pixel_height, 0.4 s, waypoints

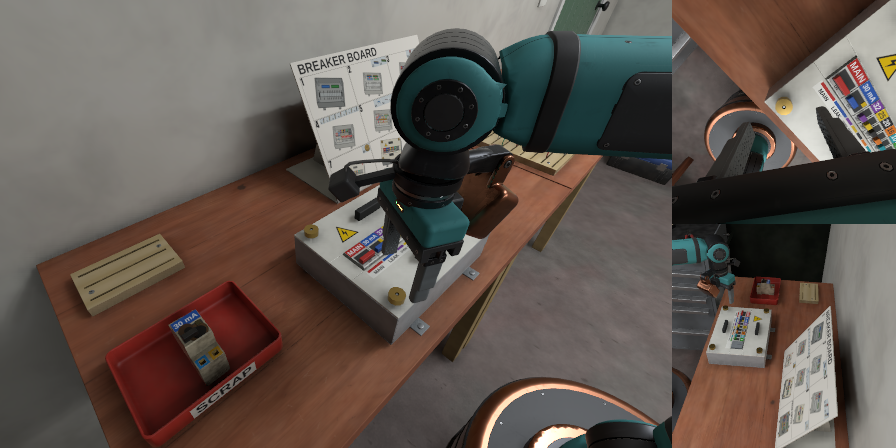R 97 323 289, 0 100 0, -31 0 95, 72. Base. Camera 460, 2 66 75, 100 -3 0

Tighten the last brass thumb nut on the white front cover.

R410235193500500500508 B500500500
